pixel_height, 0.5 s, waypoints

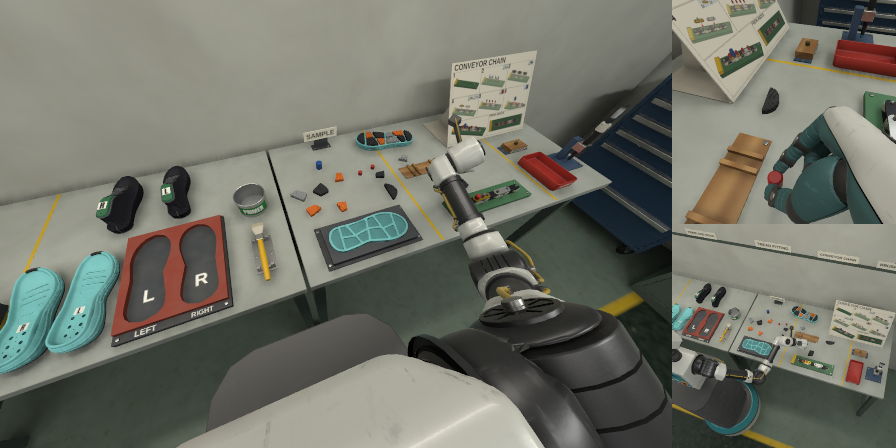R 395 518 625, -19 82 54, 94 -1 34, 5, tips 15 30 125, 16 56 126, 7 45 62, -10 42 56, -22 41 51. Base. Camera 601, 1 82 57, 100 -1 0

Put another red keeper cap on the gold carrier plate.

R461168089500538500495t501512497i502488496m500500501r500500500l500500500 B500500500
